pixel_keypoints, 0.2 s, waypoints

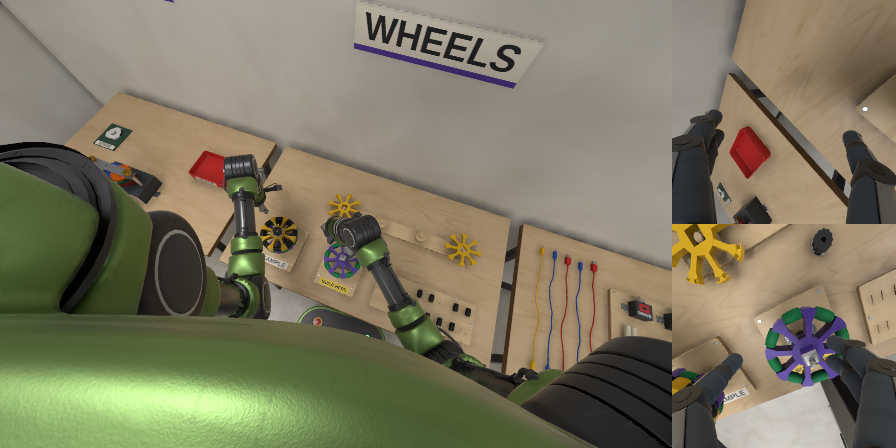R 10 67 872, 0 40 92, 74 62 -27, 92, tips 0 -55 145, 12 54 147, -12 54 146. L -264 -118 945, -8 -17 98, 12 98 18, 126, tips 0 75 145, 12 -74 147, -12 -74 147. Base. Camera 964, 0 -40 -91

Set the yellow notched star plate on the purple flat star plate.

R502478526490491519515515526t500500500i500500501m500500500 L418452501
